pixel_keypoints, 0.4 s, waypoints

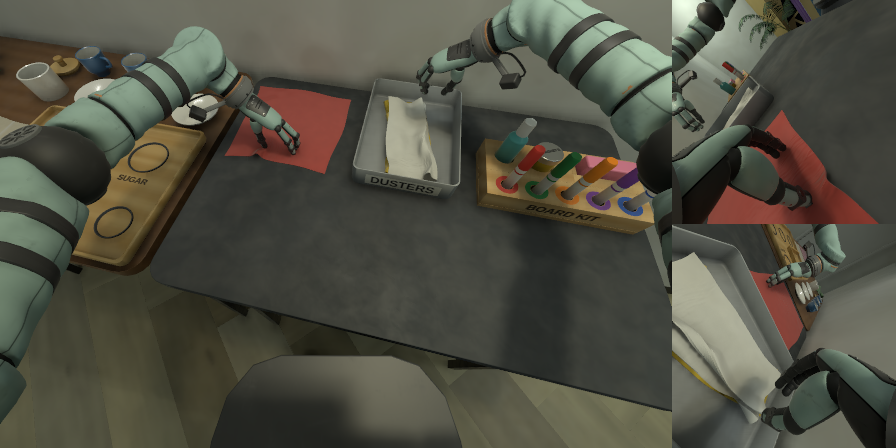R 214 -290 584, 8 18 98, -97 -20 11, 26, tips 13 20 105, 18 58 105, 4 58 105. L -137 -177 612, 2 43 90, -97 -22 13, 57, tips 14 -13 107, 18 -83 106, 4 -83 105. Base. Head 0 49. Camera 468, 0 -48 -88

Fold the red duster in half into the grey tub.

R617229501607300501589296500t500500500i500500500m500500500 L427317502429380500454386503t502487499i500500500m500500500 B500500500 E500500
